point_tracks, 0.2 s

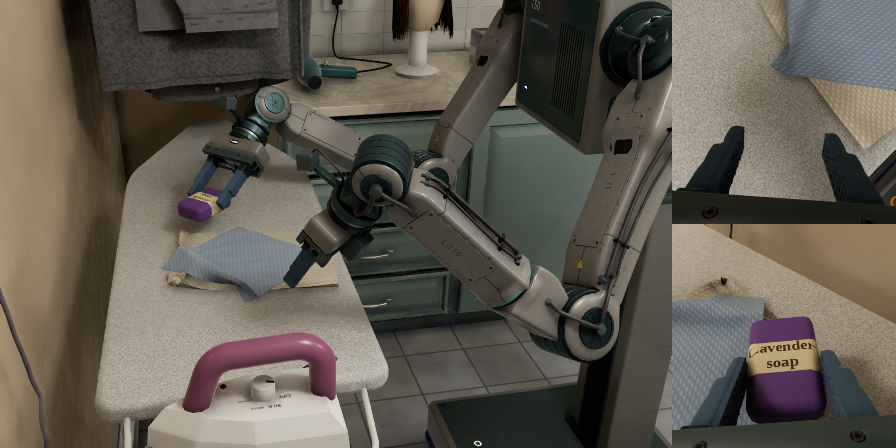R -224 -49 1322, -46 80 -38, -84 -25 49, 56. L -39 61 1057, -46 61 65, 56 -36 74, 61. Camera 1482, 0 -90 -44
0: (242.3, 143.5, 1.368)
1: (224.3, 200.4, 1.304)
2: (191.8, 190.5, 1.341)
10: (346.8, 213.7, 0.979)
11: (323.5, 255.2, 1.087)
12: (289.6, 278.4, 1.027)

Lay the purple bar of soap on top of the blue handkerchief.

0: (236.5, 152.1, 1.333)
1: (243.3, 210.9, 1.269)
2: (203.3, 208.1, 1.278)
10: (346.9, 213.6, 0.979)
11: (323.5, 255.2, 1.087)
12: (289.6, 278.4, 1.027)
